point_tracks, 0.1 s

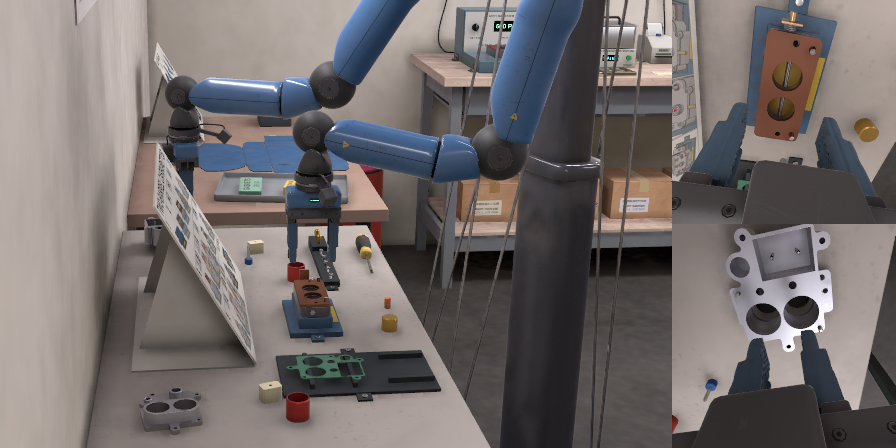R -327 -62 2298, -2 96 29, -27 -29 92, 30. L -43 54 1905, -2 95 30, 99 -2 13, 60. Base. Camera 746, 2 -95 -30
0: (183.0, 140.5, 2.263)
1: (185.8, 197.6, 2.275)
2: (182.6, 191.6, 2.321)
10: (312.4, 188.7, 1.869)
11: (333.4, 252.6, 1.910)
12: (289.1, 253.5, 1.900)
base: (0.000, 0.000, 0.000)

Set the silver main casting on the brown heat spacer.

0: (181.2, 152.1, 2.270)
1: (184.1, 209.0, 2.282)
2: (181.0, 202.8, 2.328)
10: (312.2, 188.7, 1.869)
11: (333.3, 252.6, 1.910)
12: (289.0, 253.6, 1.900)
